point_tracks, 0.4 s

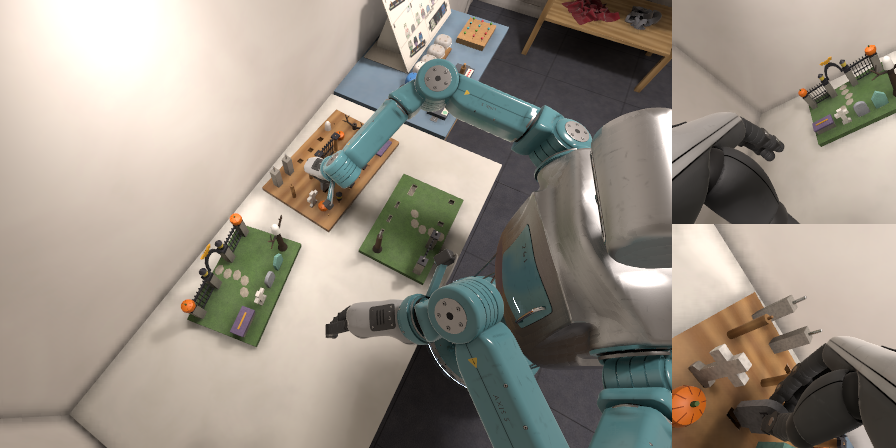R -35 -134 1034, 22 18 96, -81 -51 28, 4, tips 16 36 125, 21 56 125, 4 54 126. L 55 177 602, 2 45 89, 100 -1 -2, 96, tips 15 12 123, 21 -106 124, 4 -106 125. Base. Camera 941, -2 -45 -89
0: (311.6, 163.9, 0.919)
1: (326.4, 179.5, 1.030)
2: (319.9, 175.7, 1.037)
3: (0.016, 0.036, 0.125)
4: (0.021, 0.056, 0.125)
5: (0.004, 0.054, 0.126)
10: (372.0, 310.1, 0.495)
11: (400.9, 325.8, 0.601)
12: (333.3, 326.4, 0.603)
13: (0.015, 0.012, 0.123)
14: (0.021, -0.106, 0.124)
15: (0.004, -0.106, 0.125)
base: (0.000, 0.000, 0.000)

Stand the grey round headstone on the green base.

0: (324.1, 160.0, 0.869)
1: (337.8, 176.2, 0.981)
2: (331.9, 173.0, 0.987)
3: (0.016, 0.049, 0.120)
4: (0.020, 0.049, 0.123)
5: (0.004, 0.048, 0.124)
